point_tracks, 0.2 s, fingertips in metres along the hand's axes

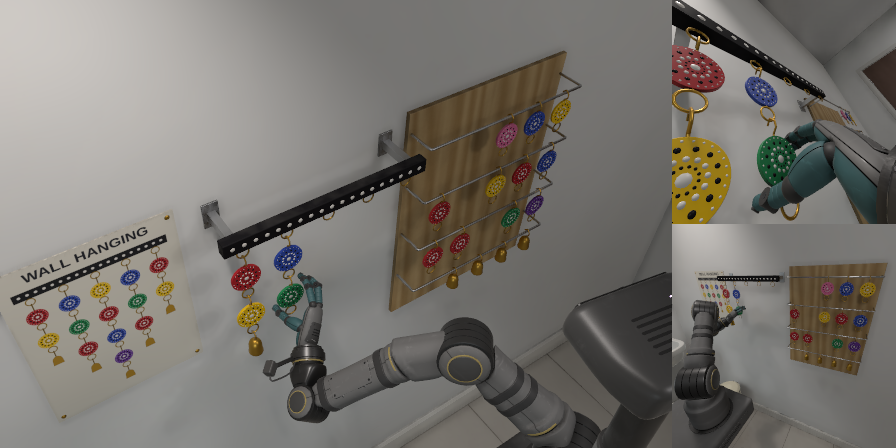R -89 136 1323, -54 -57 62, 64 -75 -13, 68, tips 13 -2 105, 18 80 105, 3 78 106. Base. Camera 2167, 1 -72 -69
0: (322.0, 333.9, 1.249)
1: (275.3, 309.2, 1.329)
2: (303.9, 275.9, 1.317)
3 thumb: (0.013, -0.002, 0.105)
4 index: (0.018, 0.080, 0.105)
5 middle: (0.003, 0.078, 0.106)
base: (0.000, 0.000, 0.000)

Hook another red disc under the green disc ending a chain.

0: (338.8, 346.0, 1.233)
1: (289.7, 321.0, 1.313)
2: (320.5, 285.6, 1.301)
3 thumb: (0.013, -0.003, 0.105)
4 index: (0.018, 0.082, 0.105)
5 middle: (0.003, 0.082, 0.105)
